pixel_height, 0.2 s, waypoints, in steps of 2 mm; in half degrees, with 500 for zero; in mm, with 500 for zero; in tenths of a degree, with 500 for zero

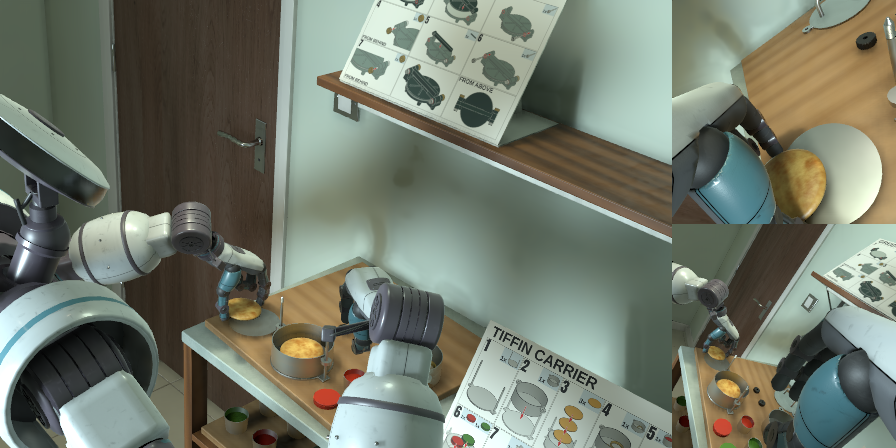R 88 852 1270, -6 91 42, -12 -42 90, 33, tips 22 31 153, 34 84 154, 9 85 154. L -128 1181 1831, 1 100 2, -77 2 -64, 50, tips 21 -10 153, 21 -105 155, 9 -56 79. Base. Camera 2075, 3 47 88, 100 -7 0

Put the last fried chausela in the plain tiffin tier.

R356328612500500500501t500500500i500500500m500501500 L242302450500500500485t500492500i501509500m500500500 B500500500
